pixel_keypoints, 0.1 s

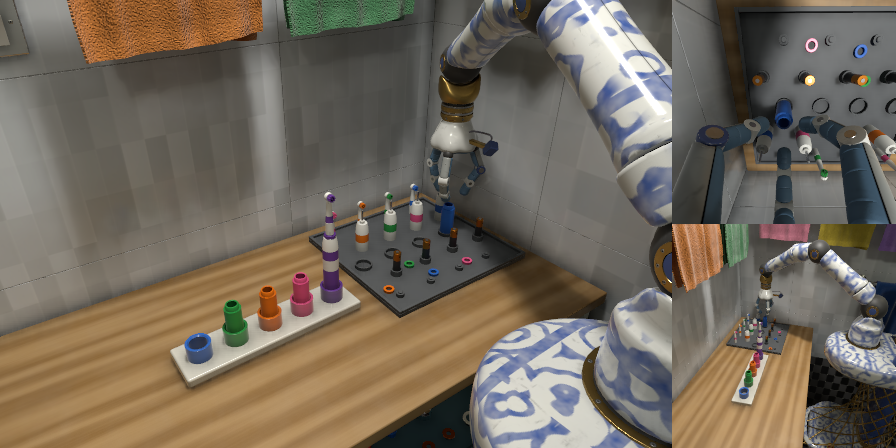R 231 -70 1028, 3 87 49, -100 5 -3, 40, tips 0 -28 146, 24 14 146, -24 14 146. Base. Camera 567, -2 -87 -50

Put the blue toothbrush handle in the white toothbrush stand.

R617371504625453504599455504t500501500i500500500m500500500
